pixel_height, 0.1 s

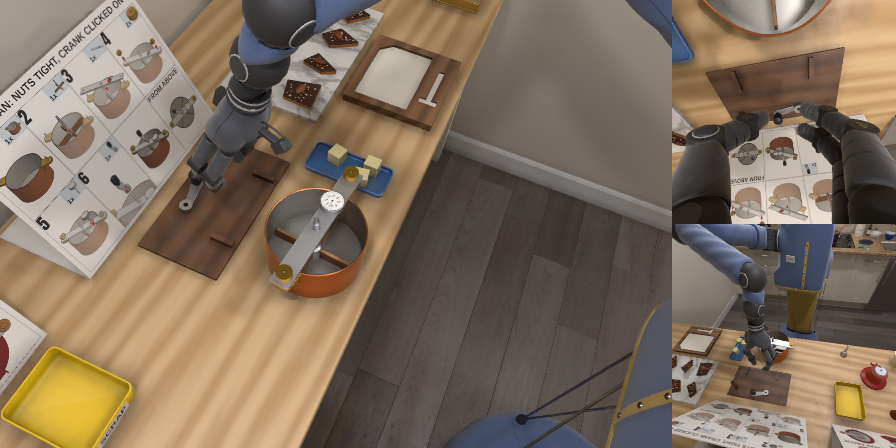R -133 754 594, -26 96 10, -59 -8 -81, 38, tips 0 -31 176, 15 30 178, -15 30 178. Camera 901, 6 84 54, 100 -7 0

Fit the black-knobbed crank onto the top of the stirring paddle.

R214164143492528495501t500500500i500500500m500500500
